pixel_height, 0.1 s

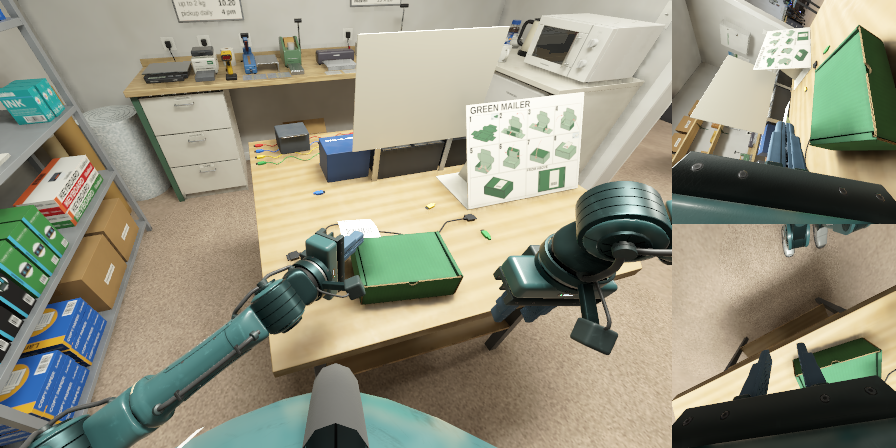R 270 390 221, 0 99 11, -100 -1 1, 36. L 40 395 382, 59 16 79, 2 98 -21, 0. Base. Head 0 43. Camera 563, 0 68 73, 100 0 0

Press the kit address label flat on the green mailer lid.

R502292171500498500500 L380238169500497500499
